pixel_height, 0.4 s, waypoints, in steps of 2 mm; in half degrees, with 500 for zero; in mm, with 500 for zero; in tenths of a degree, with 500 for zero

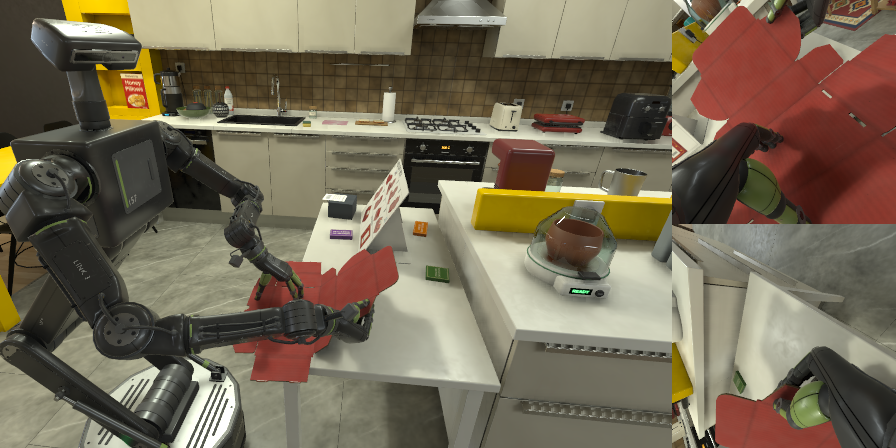R 90 542 681, 46 -1 89, 48 84 -24, 0, tips 13 37 124, 20 48 125, 5 50 124, -14 52 124, -30 55 111. L -153 636 830, -3 100 -1, -100 -3 5, 96, tips 15 12 123, 21 -106 124, 3 -106 125, -13 -107 122, -28 -104 102. Base. Camera 1394, 1 43 90, 100 -2 0

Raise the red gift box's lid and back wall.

R347291446501476477500t507533484i499486494m500492495r503488494l505492497 L276301373500501506500t500500500i500500500m503500503 B500500500
